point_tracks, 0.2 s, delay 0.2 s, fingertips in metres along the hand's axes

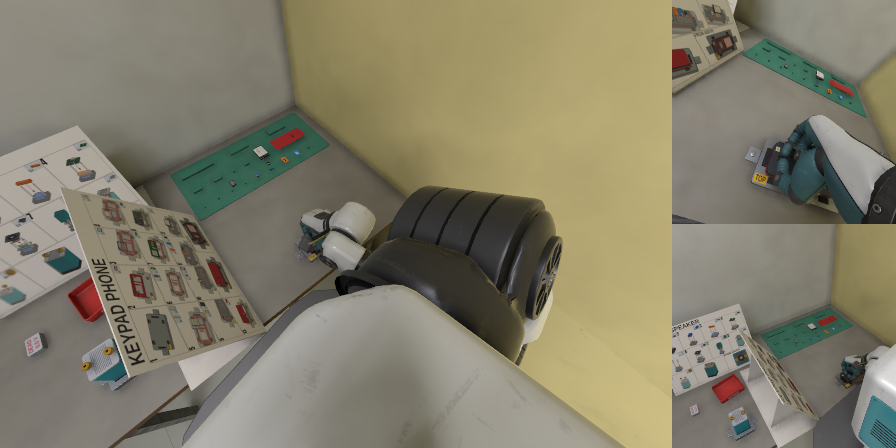R -69 49 729, -17 60 78, -57 -70 42, 0, tips 17 35 106, 19 55 108, 7 44 67, -10 41 59, -22 41 54. Base. Head -50 60. Camera 684, 0 -50 -87
0: (314.7, 213.0, 0.636)
1: (311.9, 243.4, 0.725)
2: (308.0, 238.1, 0.734)
3 thumb: (0.017, 0.035, 0.106)
4 index: (0.019, 0.055, 0.108)
5 middle: (0.007, 0.044, 0.067)
6 ring: (-0.010, 0.041, 0.059)
7 little: (-0.022, 0.041, 0.054)
base: (0.000, 0.000, 0.000)
head: (-0.871, 1.046)

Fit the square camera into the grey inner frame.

0: (314.1, 212.8, 0.637)
1: (311.3, 243.1, 0.727)
2: (307.5, 237.8, 0.735)
3 thumb: (0.018, 0.038, 0.104)
4 index: (0.020, 0.052, 0.106)
6 ring: (-0.011, 0.042, 0.059)
7 little: (-0.021, 0.040, 0.054)
head: (-0.871, 1.045)
